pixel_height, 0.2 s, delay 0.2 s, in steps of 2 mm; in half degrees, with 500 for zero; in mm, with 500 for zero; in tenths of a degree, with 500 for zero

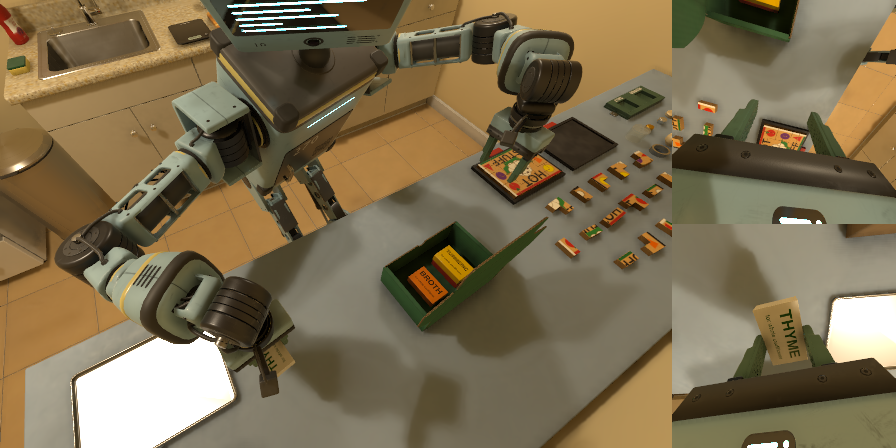R -135 596 134, 0 100 0, -78 0 -62, 51. L 371 513 516, 0 100 1, -56 -1 83, 70. Base. Camera 1584, -1 82 57, 100 2 0

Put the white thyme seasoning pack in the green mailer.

R318326494500506499497 B500500500
